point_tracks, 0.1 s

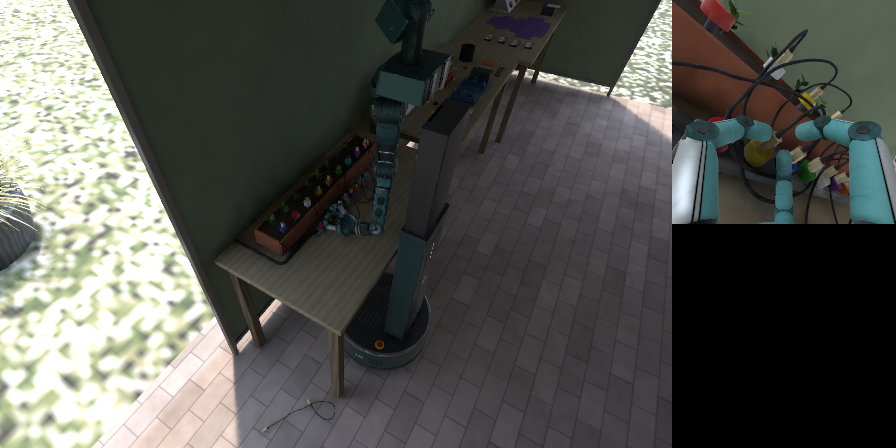R -29 -56 1785, -68 -52 52, 70 -66 25, 30, tips 0 -24 137, 20 12 137, -20 12 137. Base. Camera 2154, -1 -68 -73
0: (346.9, 224.4, 1.723)
1: (324.8, 214.4, 1.779)
2: (332.6, 207.2, 1.791)
3: (0.000, -0.024, 0.137)
4: (0.020, 0.012, 0.137)
5: (-0.020, 0.012, 0.137)
base: (0.000, 0.000, 0.000)

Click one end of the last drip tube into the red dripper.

0: (349.0, 225.1, 1.711)
1: (326.3, 215.3, 1.766)
2: (334.8, 207.4, 1.780)
3: (0.000, -0.027, 0.137)
4: (0.023, 0.013, 0.137)
5: (-0.023, 0.013, 0.137)
